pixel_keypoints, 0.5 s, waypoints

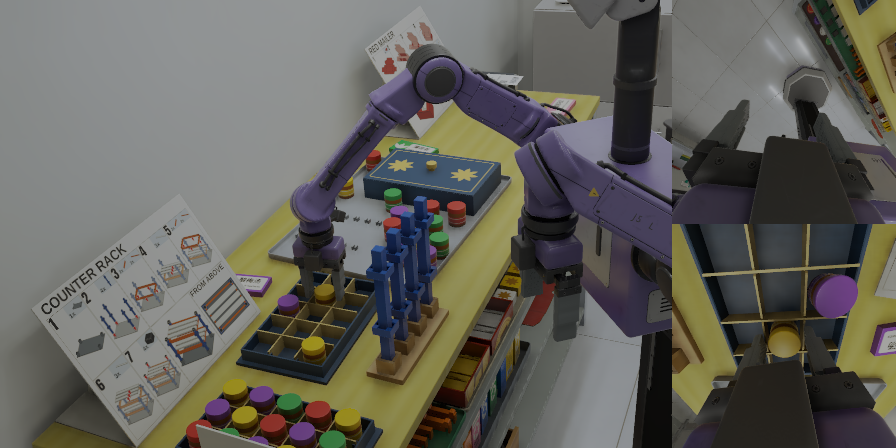R -23 138 1755, 11 86 49, -95 -6 31, 56. L 282 112 1140, 10 86 49, -21 -47 86, 94. Base. Camera 1035, -11 -86 -49

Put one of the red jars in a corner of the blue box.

R480503494504580494470576494 L711508500692590500728660500 B500500500
